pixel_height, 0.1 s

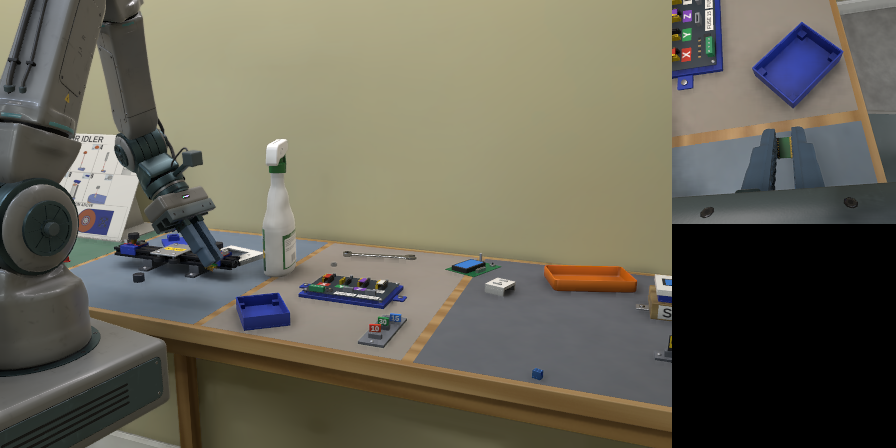R -213 303 1033, 54 79 -28, -45 0 -89, 12. Base. Camera 382, 0 23 97, 100 1 0

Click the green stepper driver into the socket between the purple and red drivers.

R223253085504517506488 B500500500
